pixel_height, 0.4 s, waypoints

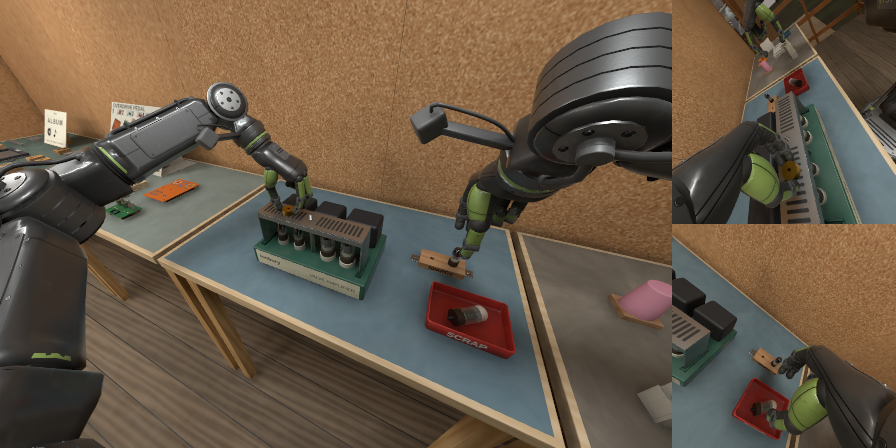R 199 218 262, 0 100 -1, 41 1 91, 53, tips 15 13 124, 24 80 125, 7 81 125, -10 41 66, -21 39 59. L -102 271 428, -1 100 1, -99 -1 16, 25, tips 14 -20 125, 24 -60 125, 7 -60 125, -10 -43 56, -22 -42 51. Camera 446, 0 60 80, 100 0 0

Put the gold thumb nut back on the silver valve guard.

R466235229500500500501t500500500i500500500m500501500r500500500l500500500 L288196200500500500533t501510500i500477500m500477500r500502508l501502506
